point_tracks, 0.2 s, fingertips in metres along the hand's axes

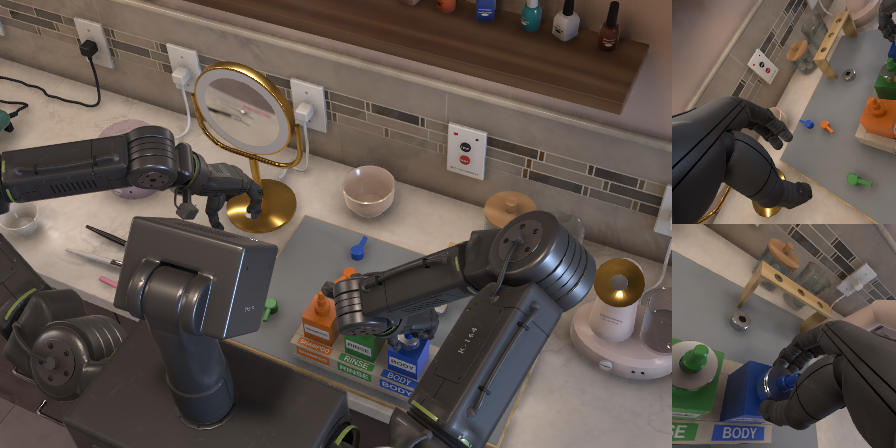R 112 172 1448, 7 66 75, 78 -50 37, 31, tips 13 17 104, 20 60 105, 5 60 105, -8 36 47, -18 35 43. L -153 -9 1442, 6 66 75, -84 44 -32, 44, tips 13 -11 105, 20 -67 106, 5 -67 105, -8 -34 56, -18 -33 49. Base. Camera 2192, -6 -66 -75
0: (407.2, 287.6, 1.358)
1: (395.2, 344.3, 1.438)
2: (420.3, 326.4, 1.457)
3 thumb: (0.013, 0.017, 0.104)
4 index: (0.020, 0.060, 0.105)
5 middle: (0.005, 0.060, 0.105)
6 ring: (-0.008, 0.036, 0.047)
7 little: (-0.018, 0.035, 0.043)
10: (223.2, 161.3, 1.352)
11: (216.6, 226.2, 1.431)
12: (253.2, 207.9, 1.452)
13 thumb: (0.013, -0.011, 0.105)
14 index: (0.020, -0.067, 0.106)
15 middle: (0.005, -0.067, 0.105)
16 ring: (-0.008, -0.034, 0.056)
17 little: (-0.018, -0.033, 0.049)
base: (0.000, 0.000, 0.000)

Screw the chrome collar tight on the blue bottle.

0: (407.4, 287.2, 1.358)
1: (398.3, 347.1, 1.434)
2: (417.7, 323.1, 1.461)
3 thumb: (0.013, 0.015, 0.104)
4 index: (0.020, 0.062, 0.105)
5 middle: (0.005, 0.063, 0.105)
6 ring: (-0.008, 0.035, 0.047)
7 little: (-0.018, 0.034, 0.044)
10: (223.2, 161.3, 1.352)
11: (216.5, 226.3, 1.431)
12: (253.3, 207.9, 1.452)
13 thumb: (0.013, -0.010, 0.105)
